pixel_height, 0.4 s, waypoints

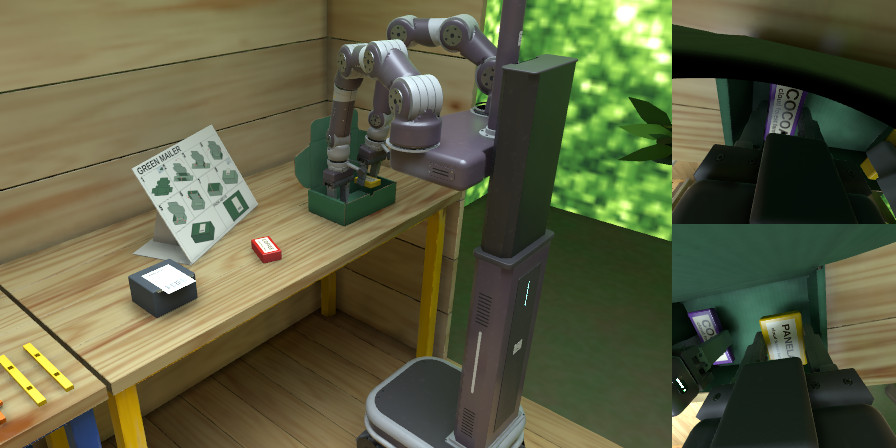R 109 747 1841, -16 98 9, 69 4 73, 52. L 13 791 1738, 1 100 0, 69 0 73, 45. Base. Camera 826, 0 45 90, 100 -1 0

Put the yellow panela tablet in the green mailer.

R366194022500500501495 L337208017501500500515 B500500500
